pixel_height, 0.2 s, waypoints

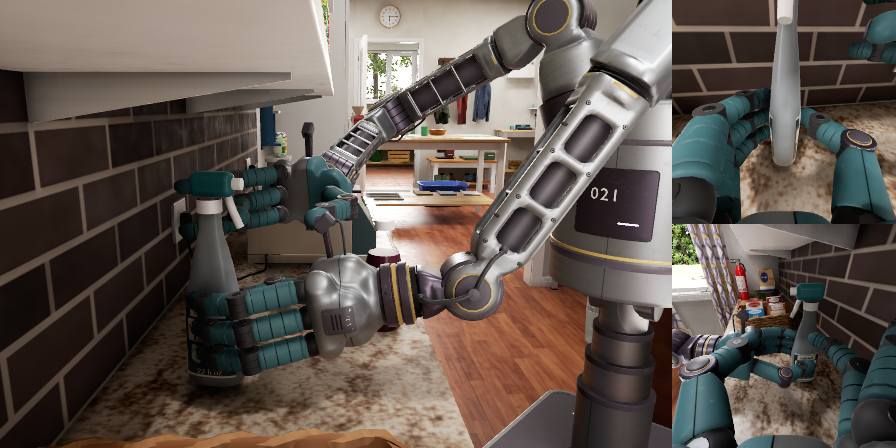R -86 164 792, -23 7 -97, -97 1 23, 85, tips 0 -58 231, 37 164 207, 0 55 234, -37 164 207. L -165 289 702, -98 17 12, 12 0 99, 45, tips 0 40 232, 37 -29 234, 0 -33 234, -37 -34 234. Camera 398, 0 22 98, 100 0 0

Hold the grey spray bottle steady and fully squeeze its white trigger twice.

R278215234500500500501t500500500i500499500m500500500r500500500 L242315108501502501485t500487496i500506499m500508498r500507498
